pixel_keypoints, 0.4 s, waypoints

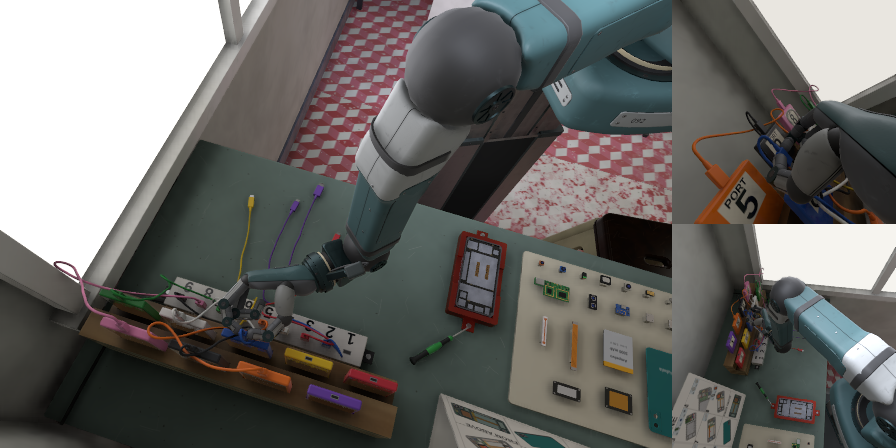R -136 162 602, -41 86 -32, -91 -42 1, 1, tips 19 35 106, 19 57 109, 6 45 62. Base. Camera 1599, 7 -45 -89

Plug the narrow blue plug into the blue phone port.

R442559506410674506399666506t501509495i501493496m500500500 B500500500
